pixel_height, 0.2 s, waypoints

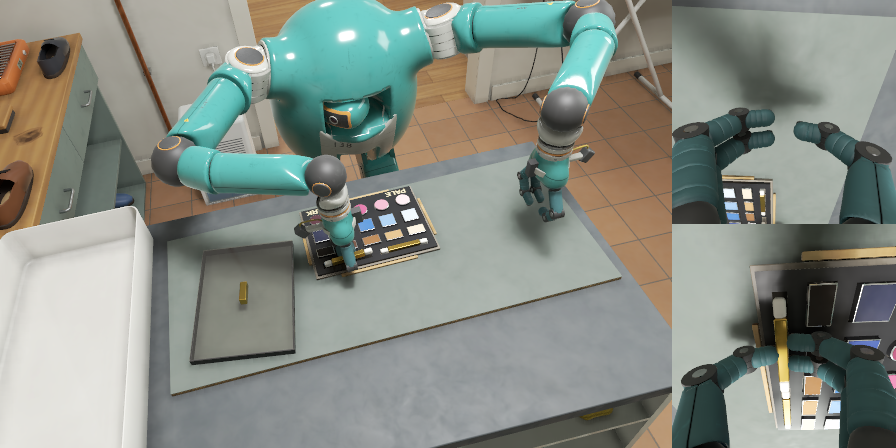R -60 851 678, 8 100 2, -23 0 97, 7, tips 0 -14 129, 12 10 130, -12 10 130. L 317 789 723, 0 100 0, 22 1 -98, 17, tips 0 18 129, 12 -17 130, -12 -16 130. Base. Camera 877, -7 74 67, 100 10 0

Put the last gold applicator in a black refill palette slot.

R347258024502500493493t500504497i500496498m500496498 L537208087500500500499t500499500i500500500m500500500 B500500500
